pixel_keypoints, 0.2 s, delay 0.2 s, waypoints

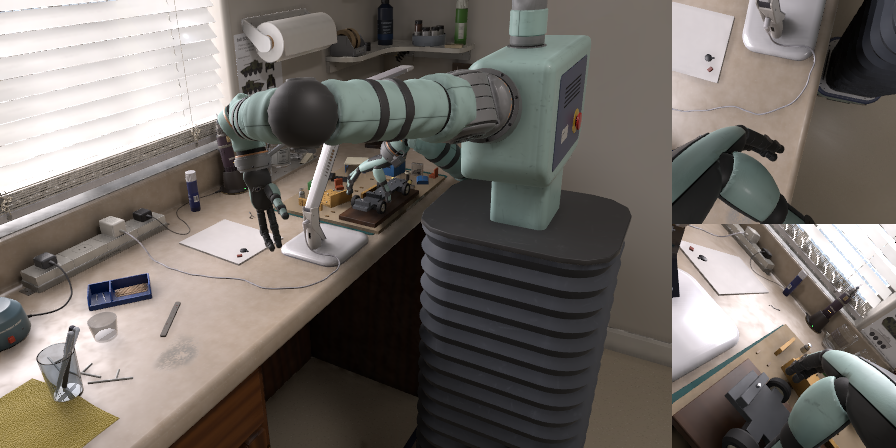R 81 -70 1413, -1 90 43, -88 -21 42, 81, tips 13 -13 101, 18 92 102, 3 93 103. L -99 10 1011, 41 81 -41, 24 -53 -81, 81, tips 13 10 103, 18 -89 104, 3 -90 105. Base. Camera 612, -4 -90 -43

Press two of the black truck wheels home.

R530397505548471504515460506t500509503i500492503m500489502 L419428500448484501439528501 B500500500
